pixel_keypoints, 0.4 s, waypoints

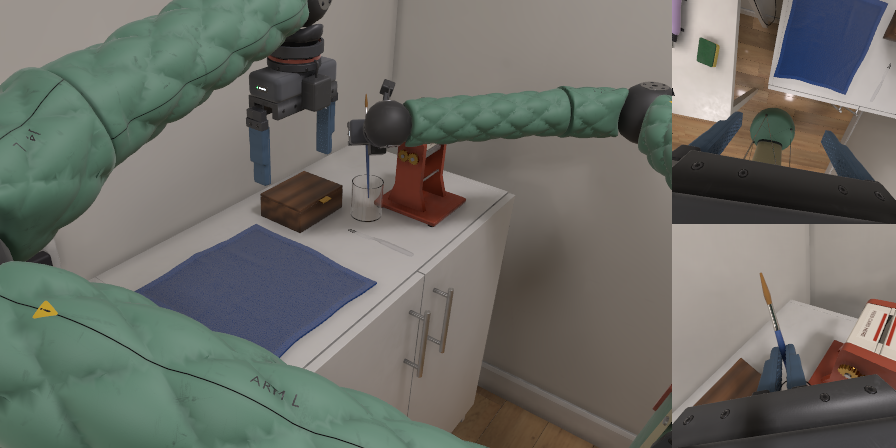R 69 -186 1362, -13 -2 99, 99 -5 13, 8. L -53 -84 808, -3 86 52, 61 -39 69, 110. Camera 717, 3 -86 -52

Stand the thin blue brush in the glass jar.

R540382517525396516534395515 L458264500
